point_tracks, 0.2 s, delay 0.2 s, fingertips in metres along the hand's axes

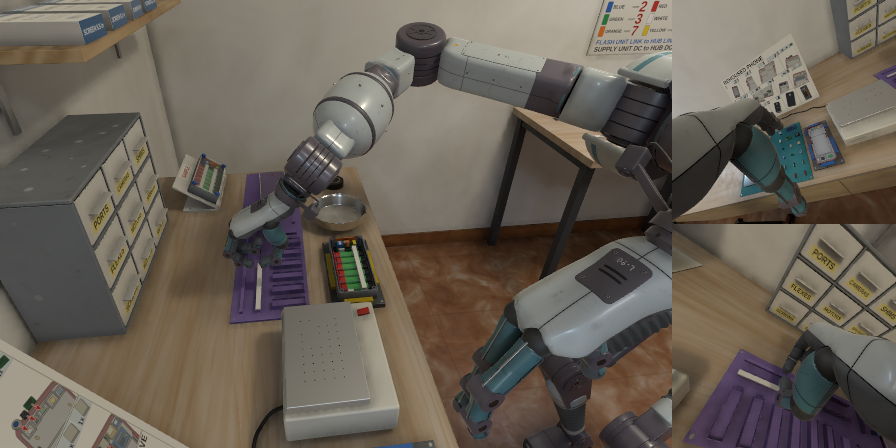R -164 87 865, -3 83 56, -100 -1 -4, 0, tips 24 44 133, 27 74 135, 9 54 92. L 192 154 399, 0 83 56, 95 -18 26, 119, tips 22 14 152, 30 -130 154, 6 -130 154. Base. Camera 621, 0 -83 -56
0: (251.8, 216.7, 0.798)
1: (261.2, 264.7, 0.866)
2: (251.6, 264.6, 0.865)
3 thumb: (0.024, 0.044, 0.133)
4 index: (0.027, 0.074, 0.135)
5 middle: (0.009, 0.054, 0.092)
10: (575.0, 291.7, 0.332)
11: (591.5, 364.2, 0.417)
12: (472.4, 404.4, 0.381)
13 thumb: (0.022, 0.014, 0.152)
14 index: (0.030, -0.130, 0.154)
15 middle: (0.006, -0.130, 0.154)
base: (0.000, 0.000, 0.000)

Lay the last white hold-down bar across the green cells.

0: (252.0, 220.1, 0.803)
1: (260.2, 267.7, 0.871)
2: (250.6, 267.5, 0.870)
3 thumb: (0.024, 0.044, 0.134)
4 index: (0.027, 0.073, 0.135)
5 middle: (0.009, 0.054, 0.093)
10: (575.7, 290.7, 0.332)
11: (592.0, 363.4, 0.417)
12: (472.9, 403.4, 0.381)
